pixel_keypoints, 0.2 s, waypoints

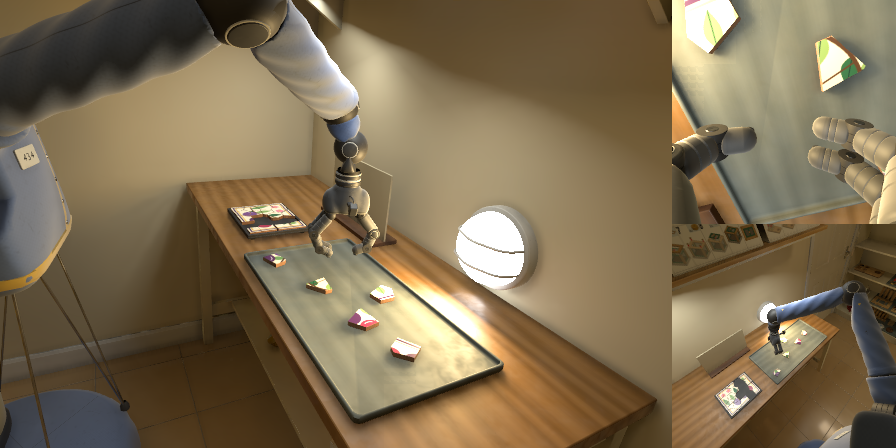R 14 71 1053, -7 92 37, -99 -2 -13, 49, tips 0 -37 159, 15 35 161, -15 34 161. Base. Camera 519, 7 -93 -37

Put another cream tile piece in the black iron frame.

R526482467536556457505549478t500500500i500499500m500500500 B500500500
